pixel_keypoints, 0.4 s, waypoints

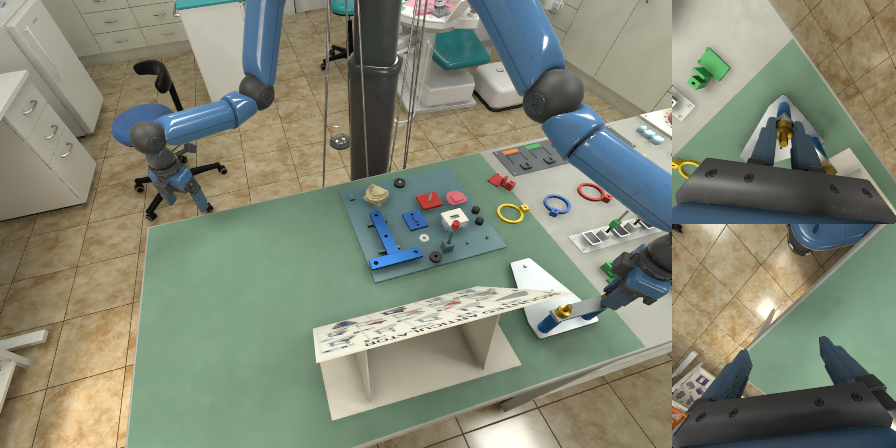R -420 -59 928, 4 62 79, 96 20 -21, 94. L 570 150 677, 4 61 79, -59 65 -48, 23. Base. Camera 761, -4 -62 -79

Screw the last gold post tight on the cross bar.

R333420500 L816562501769621498780593502 B500500500
